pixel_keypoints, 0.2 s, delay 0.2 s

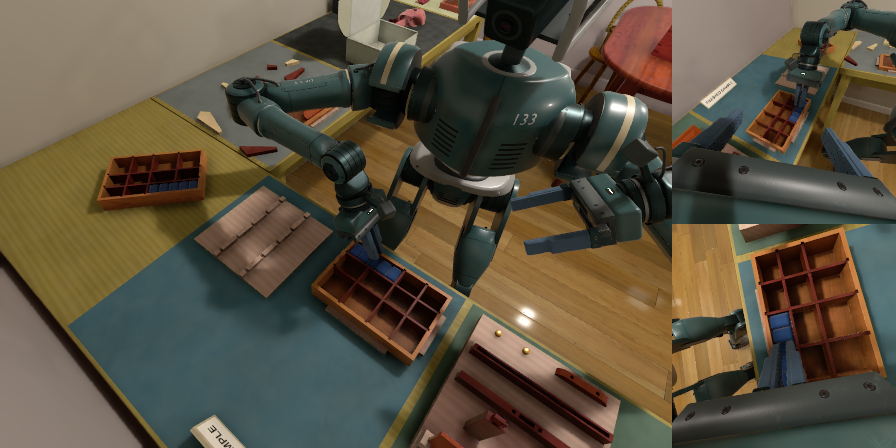R 82 55 703, 33 78 53, -62 60 -50, 8. L 290 -1 517, -88 22 42, 25 -54 80, 110. Base. Camera 655, 3 -61 -79

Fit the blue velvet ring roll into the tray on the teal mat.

R489412475522478484494509453 L784468500 B500500500
